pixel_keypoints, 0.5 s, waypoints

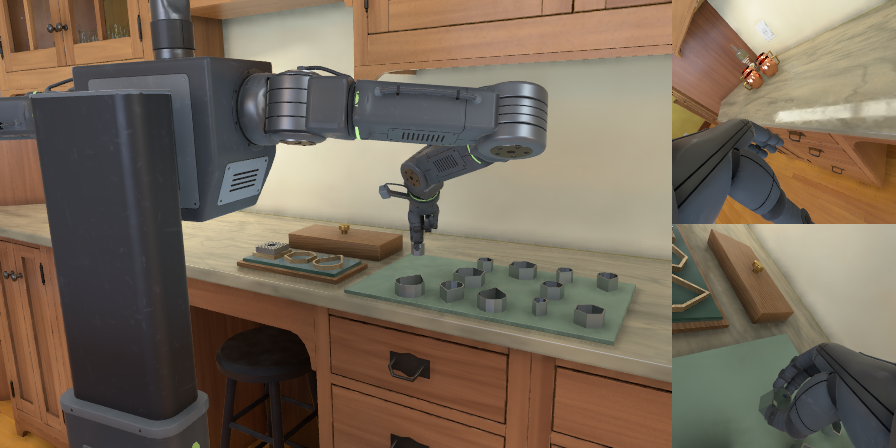R 176 43 1196, 4 98 22, 13 -22 97, 18, tips 13 25 104, 20 55 105, 5 56 105, -8 35 47, -18 34 43. L -641 -78 1351, 3 97 22, 33 20 -92, 81, tips 13 10 103, 18 -89 104, 3 -90 105, -11 -90 102, -24 -88 86. Base. Camera 403, -3 -97 -22

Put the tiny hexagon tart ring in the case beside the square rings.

R520443555522521560521517548t500520493i499491497m500488495r500501500l500501499 L233378500 B500500500
